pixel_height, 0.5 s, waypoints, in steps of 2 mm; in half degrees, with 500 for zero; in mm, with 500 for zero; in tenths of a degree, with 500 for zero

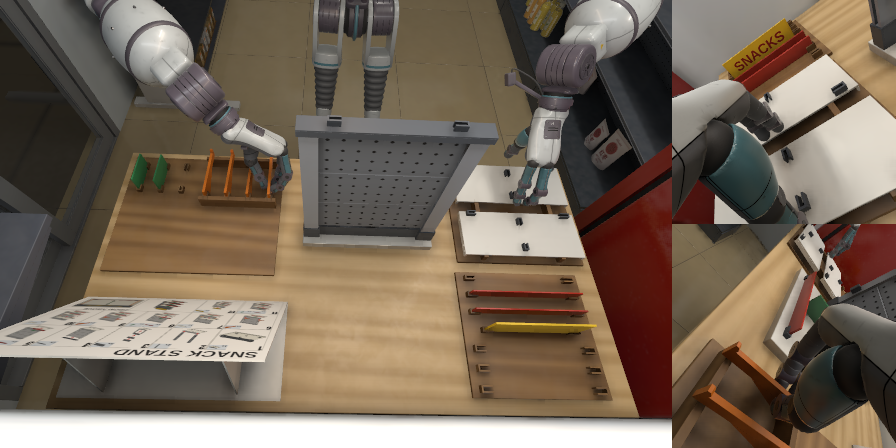R -126 725 488, 2 94 -35, 100 -3 -2, 3, tips 21 45 153, 30 67 155, 6 69 154. L 470 707 513, 0 100 -2, 2 2 100, 119, tips 21 12 152, 30 -128 154, 6 -128 154. Base. Camera 1639, 4 89 46, 100 -4 0

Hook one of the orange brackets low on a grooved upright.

R268175469500499500497t502518494i500490496m500495498 L515174466500500500499t500501500i500500500m500501500 B500500500
